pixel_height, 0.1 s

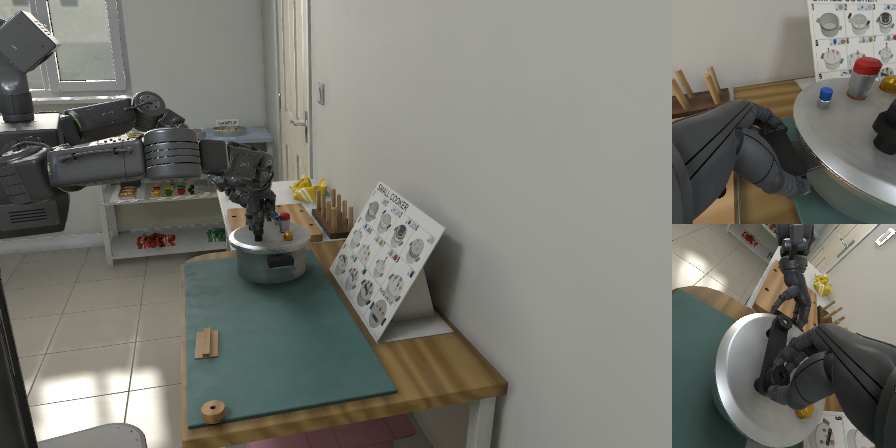R -200 459 1318, 0 100 -2, -1 2 100, 19, tips 11 22 104, 20 54 105, 5 54 105, -8 34 51, -17 33 46. L -213 532 1492, 18 77 -62, -96 0 -27, 60, tips 12 -3 104, 18 -76 105, 3 -76 105, -11 -76 102, -23 -77 91. Base. Camera 624, 0 33 94, 100 0 0

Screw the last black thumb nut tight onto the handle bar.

R258221168502553500485t506527490i497485495m500488495r500500498l500500498 L262226092500500500485t500495500i500503501m500503500r501500500l500500500 B500500500
